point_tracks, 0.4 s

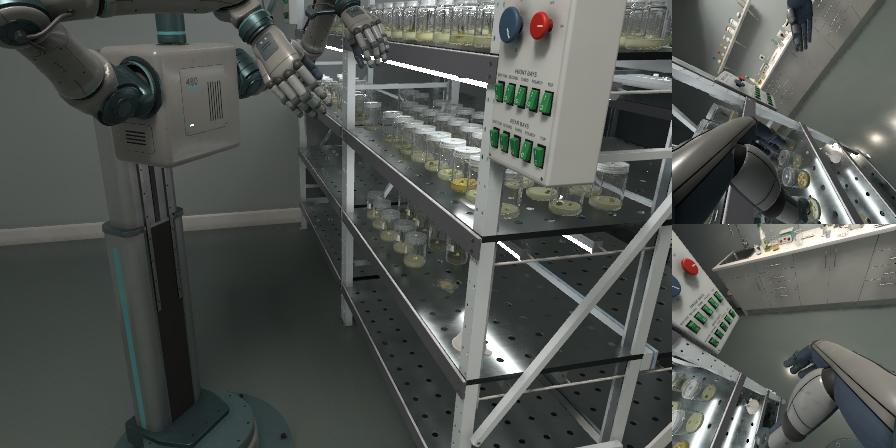R -27 -242 950, 65 46 60, 16 69 -70, 87, tips 15 -4 122, 21 99 121, 4 99 123, -12 99 120, -28 98 100. L 74 -389 1285, 32 88 34, -27 -26 93, 76, tips 15 -2 122, 21 -93 122, 4 -93 123, -12 -94 120, -27 -93 103. Camera 729, 0 -93 -36
0: (270.6, 42.8, 0.878)
1: (315.6, 72.4, 0.988)
2: (323.9, 103.5, 0.913)
3: (0.015, -0.004, 0.122)
4: (0.021, 0.099, 0.121)
5: (0.004, 0.099, 0.123)
6: (-0.012, 0.099, 0.120)
7: (-0.028, 0.098, 0.100)
10: (350.6, 10.6, 1.244)
11: (359.7, 61.8, 1.330)
12: (372.6, 61.0, 1.241)
13: (0.015, -0.002, 0.122)
14: (0.021, -0.093, 0.122)
15: (0.004, -0.093, 0.123)
16: (-0.012, -0.094, 0.120)
17: (-0.027, -0.093, 0.103)

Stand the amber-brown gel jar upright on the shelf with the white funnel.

0: (267.8, 56.6, 0.896)
1: (323.9, 77.8, 0.989)
2: (320.4, 116.0, 0.922)
6: (-0.013, 0.099, 0.120)
10: (351.2, 35.2, 1.232)
11: (377.0, 75.6, 1.318)
12: (372.3, 87.6, 1.239)
16: (-0.013, -0.094, 0.120)
